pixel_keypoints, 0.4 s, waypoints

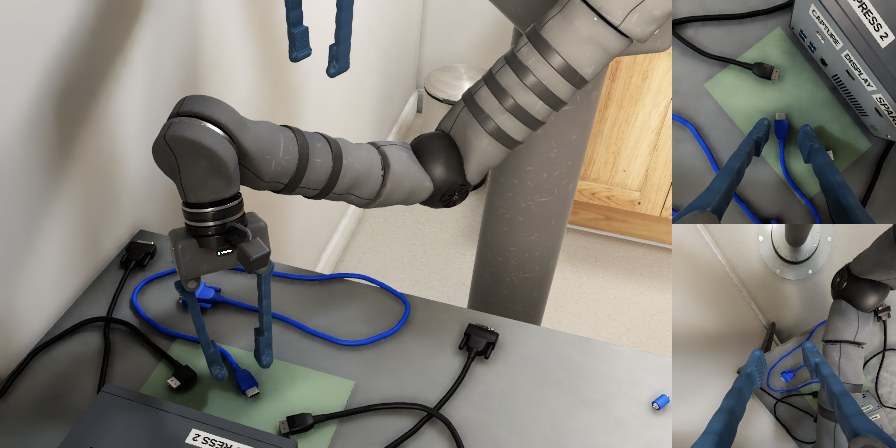R -21 -209 882, 0 78 62, 76 41 -51, 46. L -108 152 806, 11 93 35, -92 22 -31, 36. Camera 664, 0 -78 -62

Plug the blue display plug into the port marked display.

R481119500469240493494254508 L385586510383733520426703527
